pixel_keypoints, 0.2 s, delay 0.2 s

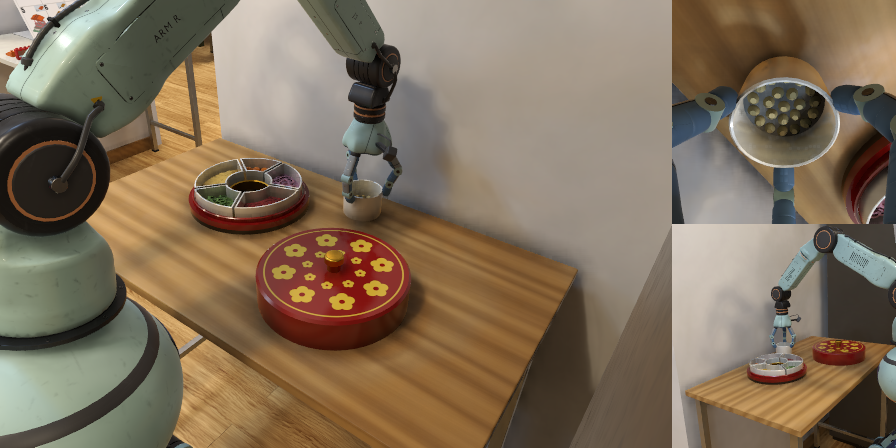R 56 -74 1035, -4 84 54, -99 -9 7, 74, tips 0 -44 146, 39 22 146, -39 23 146. Base. Camera 556, 3 -84 -54

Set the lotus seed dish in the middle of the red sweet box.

R493311472510401474471396474t500509498i488493498m512493498 B500500500
